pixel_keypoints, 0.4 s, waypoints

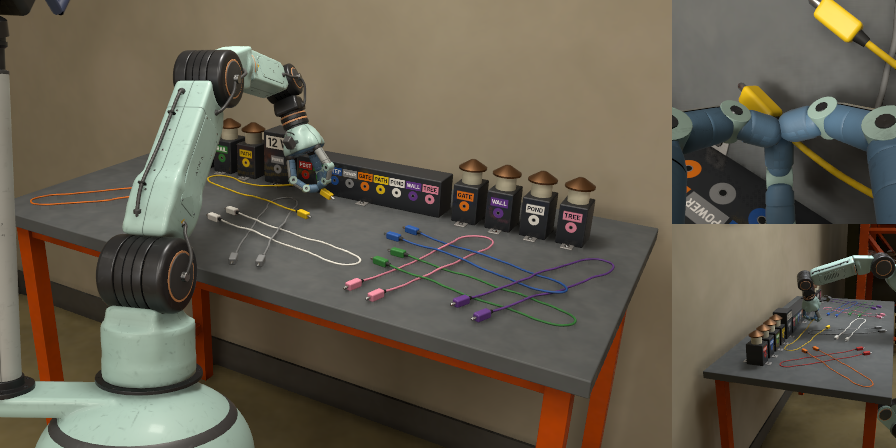R -37 -75 1640, 33 94 3, -65 20 73, 1, tips 0 -11 130, 8 1 133, -8 1 133. Base. Camera 582, 2 -93 -37

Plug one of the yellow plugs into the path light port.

R439364493468433500457439501t500512492i477491479m524490477 B500500500
